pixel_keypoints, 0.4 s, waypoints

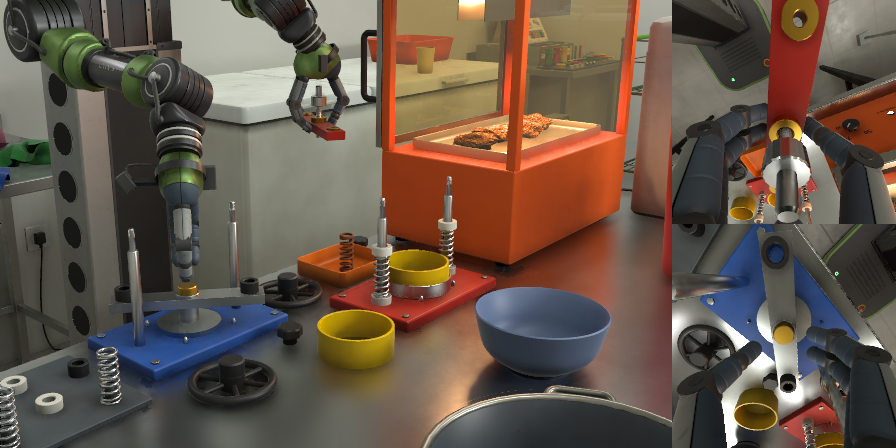R -206 52 1130, 0 96 28, -17 -28 95, 45, tips 0 -32 145, 12 31 147, -12 31 146. L -35 -194 1591, 0 96 29, 95 -10 31, 29, tips 0 25 145, 12 -22 146, -12 -22 146. Base. Camera 488, 0 -96 -29

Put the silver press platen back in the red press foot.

R348482513352621511353594514t500500500i500500500m500499500 L480253500489346498473348501t500464482i500527488m500527488 B500500500
